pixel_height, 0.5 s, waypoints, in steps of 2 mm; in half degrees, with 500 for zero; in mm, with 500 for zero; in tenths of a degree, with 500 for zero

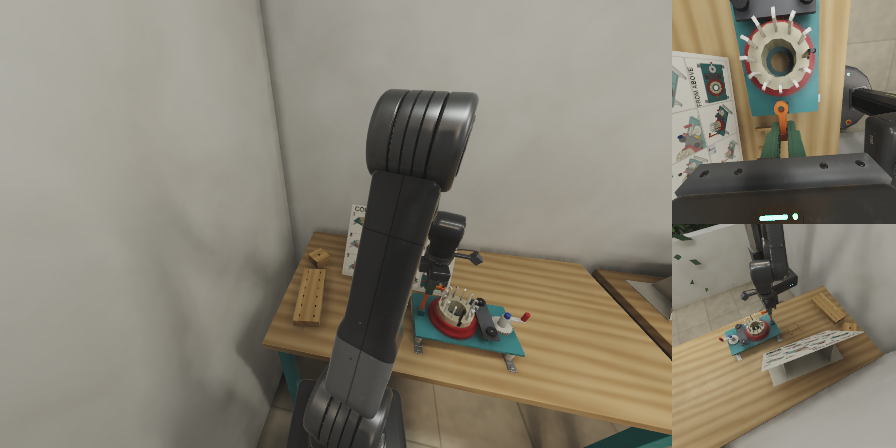R 280 556 458, 2 100 0, -20 0 -98, 9. Base. Camera 1562, 0 57 82, 100 0 0

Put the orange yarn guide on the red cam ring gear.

R427291495500500500491 B500500500
